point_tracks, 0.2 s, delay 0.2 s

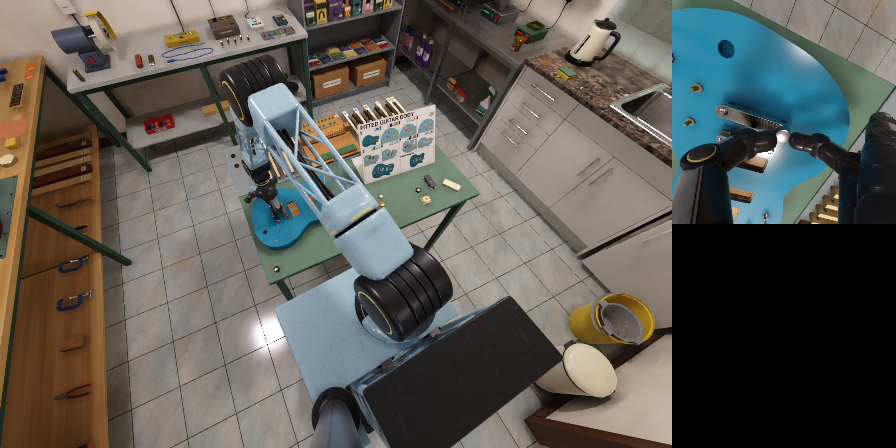R -306 -89 1245, -2 48 88, -71 -63 32, 13, tips 0 -21 158, 30 114 166, 0 16 160, -30 116 164. Camera 1118, 0 -49 -87
0: (264.2, 188.8, 1.139)
1: (271.9, 206.0, 1.239)
2: (267.4, 201.7, 1.250)
3: (0.000, -0.021, 0.158)
4: (0.030, 0.114, 0.166)
5: (0.000, 0.016, 0.160)
6: (-0.030, 0.116, 0.164)

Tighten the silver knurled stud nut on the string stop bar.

0: (263.8, 188.9, 1.139)
1: (269.5, 205.5, 1.241)
2: (270.7, 201.9, 1.250)
3: (0.000, -0.019, 0.157)
4: (0.030, 0.116, 0.165)
5: (0.000, 0.013, 0.159)
6: (-0.030, 0.117, 0.164)
